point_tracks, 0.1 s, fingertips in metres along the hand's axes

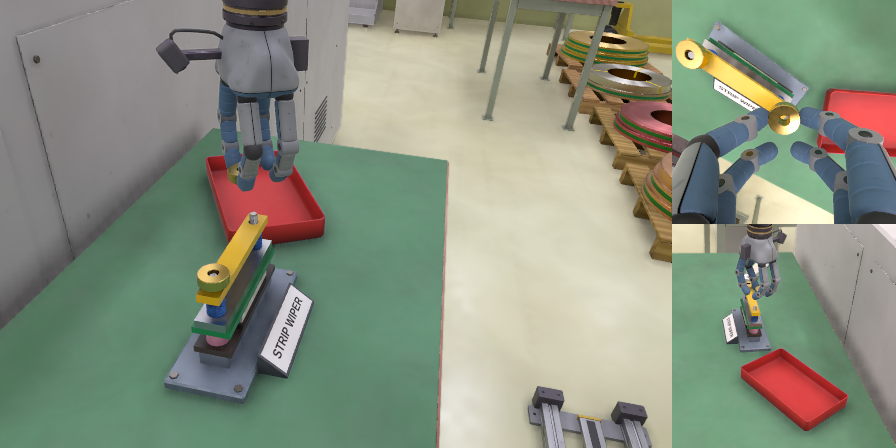R -86 -63 571, -7 84 53, -42 -51 75, 26, tips 19 -20 147, 18 22 147, -18 14 145, -18 -14 145. Base. Camera 433, 6 -84 -54
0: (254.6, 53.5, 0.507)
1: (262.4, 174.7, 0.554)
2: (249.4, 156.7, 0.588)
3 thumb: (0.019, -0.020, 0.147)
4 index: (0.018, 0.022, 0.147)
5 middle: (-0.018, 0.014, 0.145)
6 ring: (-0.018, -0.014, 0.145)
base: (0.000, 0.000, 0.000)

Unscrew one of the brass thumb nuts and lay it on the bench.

0: (210.0, 36.9, 0.520)
1: (224.3, 153.0, 0.575)
2: (208.4, 143.8, 0.593)
3 thumb: (0.019, -0.016, 0.145)
4 index: (0.018, 0.015, 0.145)
5 middle: (-0.018, 0.015, 0.146)
6 ring: (-0.018, -0.016, 0.146)
